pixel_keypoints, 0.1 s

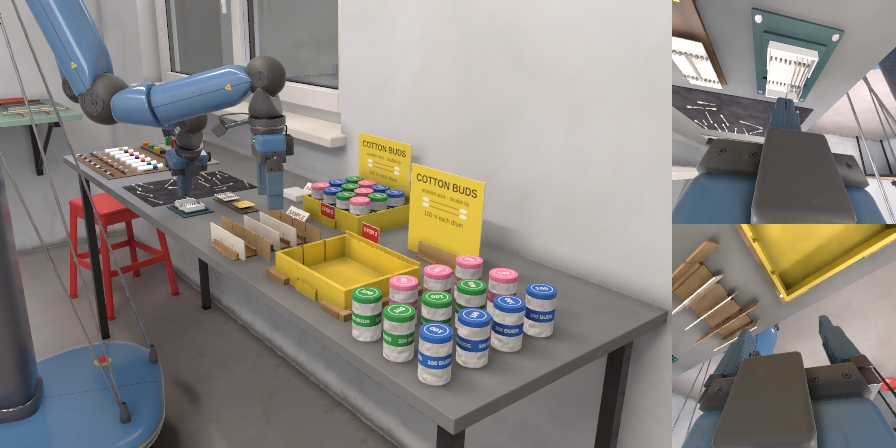R -126 -54 1243, 1 95 32, 28 31 -91, 94. L -401 -88 1706, -24 75 62, -81 20 -56, 1. Base. Camera 511, -1 -95 -32

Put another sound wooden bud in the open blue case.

R431364500 L356397491349454493353453490 B500500500
